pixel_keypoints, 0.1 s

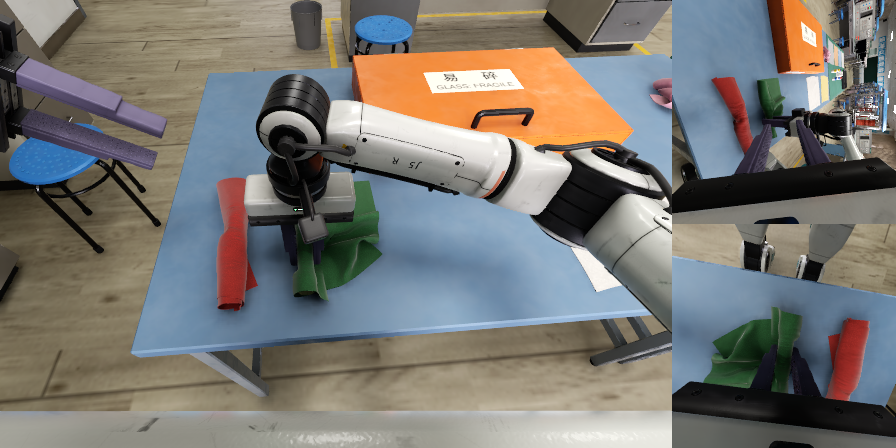R -49 50 506, -4 58 81, -100 5 -8, 25. L -217 -95 361, 82 26 51, 57 -51 -65, 45. Base. Head 0 55. Camera 458, 0 -57 -82

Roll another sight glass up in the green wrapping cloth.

R465478502487544503450547500 L173302500 B500500500
